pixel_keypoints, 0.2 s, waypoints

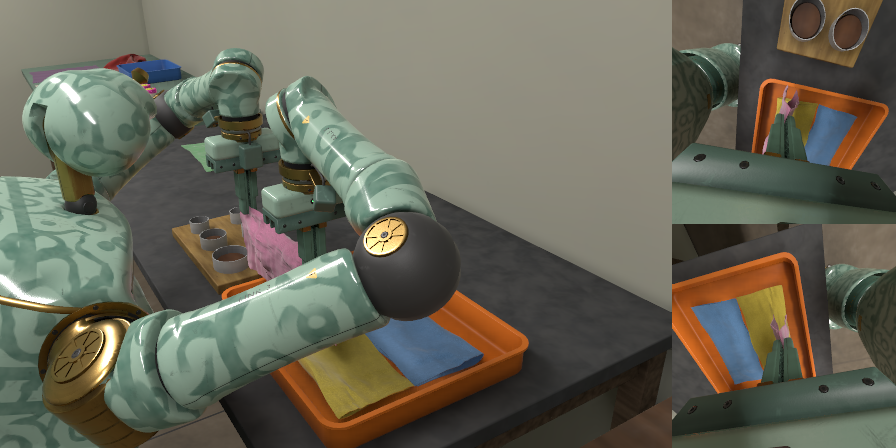R -30 59 835, 4 91 42, -87 24 -43, 2. L -147 -31 1039, 2 91 41, 88 -22 43, 2. Base. Camera 606, -4 -91 -41

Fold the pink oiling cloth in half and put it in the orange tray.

R471439500485560501467567499 L406367500419468501403473499 B499473500
